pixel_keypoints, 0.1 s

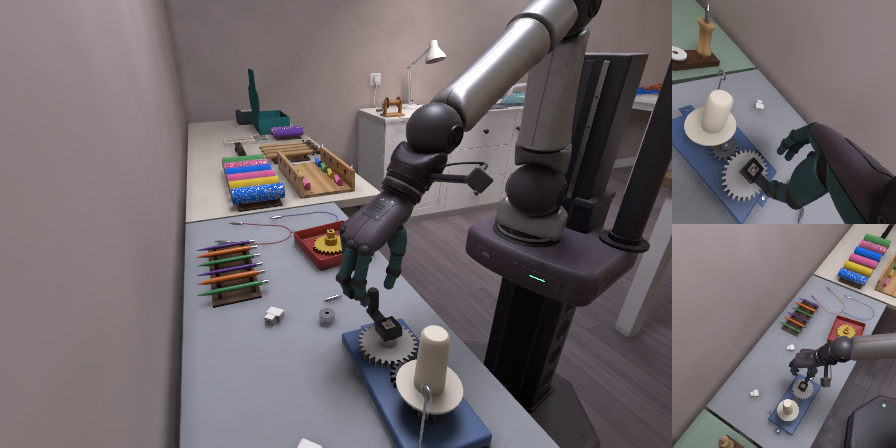R 57 92 542, 2 90 44, -82 27 -51, 37, tips 15 21 124, 24 73 126, 6 73 125, -10 41 65, -21 39 60. Camera 435, -1 -90 -43

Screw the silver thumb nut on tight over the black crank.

R524469531535566539511594516t500500500m500500500r500500500l500500500
